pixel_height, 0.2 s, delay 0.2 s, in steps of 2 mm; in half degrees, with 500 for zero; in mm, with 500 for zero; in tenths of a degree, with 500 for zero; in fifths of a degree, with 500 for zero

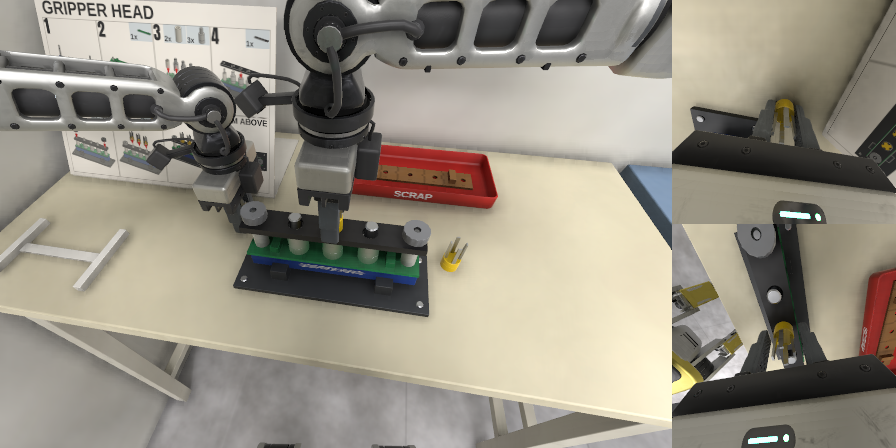R -3 274 248, -1 100 0, 16 0 99, 40. L -156 385 345, 0 100 0, 16 0 99, 25. Base. Head 1 49. Camera 1250, 0 76 65, 100 0 0

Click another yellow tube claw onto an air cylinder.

R332206497500500500500 L240209443500500500490 B500500500
